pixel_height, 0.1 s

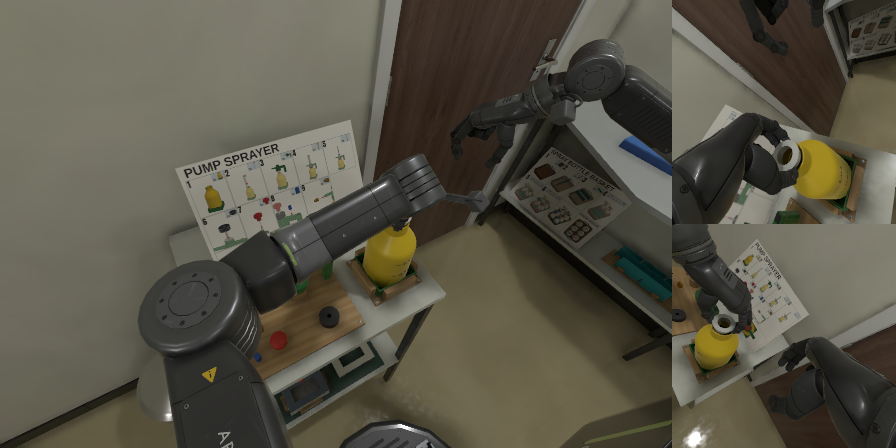R 293 402 524, 0 100 0, -86 0 51, 46, tips 15 16 124, 24 77 125, 6 77 125, -10 40 66, -21 39 60. L 144 491 441, -2 100 7, -18 7 -98, 34, tips 16 -21 124, 24 -71 125, 6 -69 125, -10 -43 56, -22 -42 51. Base. Camera 703, 3 76 64, 100 -3 0

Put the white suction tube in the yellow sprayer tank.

R473156301500500500501t500500500i500499500m500500500r500500499l500500499 L397215209500500500486t500497500i500502500m501501500r500500500l500500500 B500500500
